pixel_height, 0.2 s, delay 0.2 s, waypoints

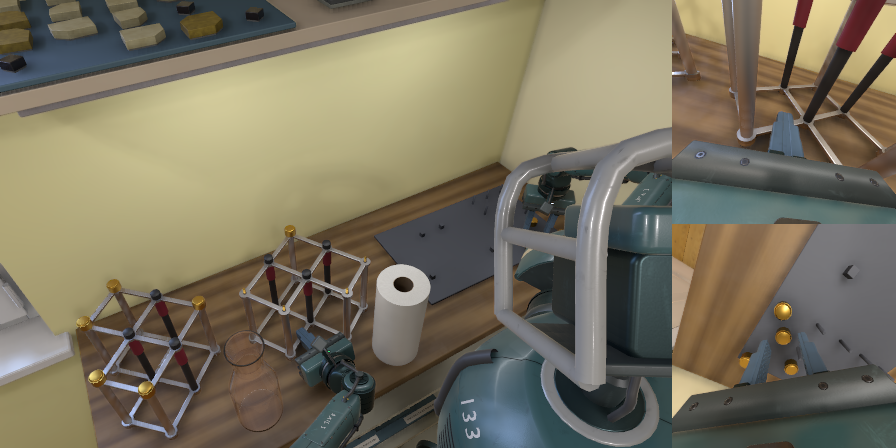R 510 852 878, -1 100 0, -97 0 25, 39. L -82 880 579, -55 29 79, 82 -1 57, 0. Base. Camera 906, -1 69 73, 100 1 0

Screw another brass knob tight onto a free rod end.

R533234026500500500500 L302337017497500498500 B500501500
